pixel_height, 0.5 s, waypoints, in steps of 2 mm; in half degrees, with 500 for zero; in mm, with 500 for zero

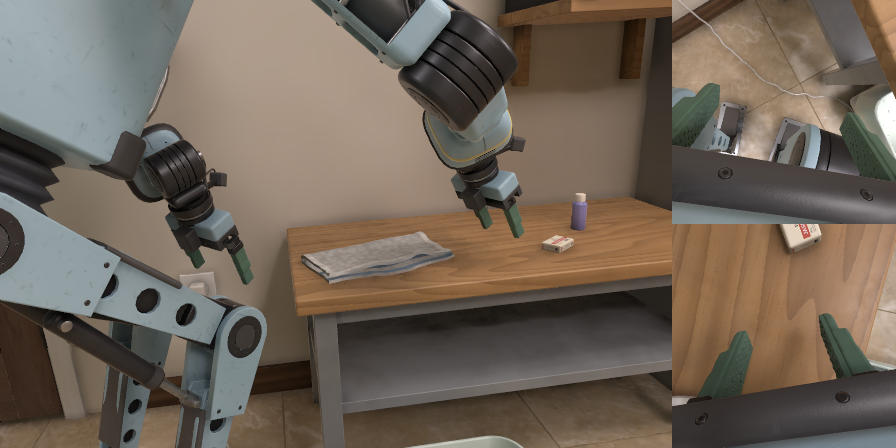R 293 296 903, 41 87 28, 54 1 -84, 62. L -222 322 831, 15 93 34, 83 7 -55, 110. Camera 822, -2 29 96, 100 6 0

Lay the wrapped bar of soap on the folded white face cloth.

R549228254505488492500 L220267250500501500500
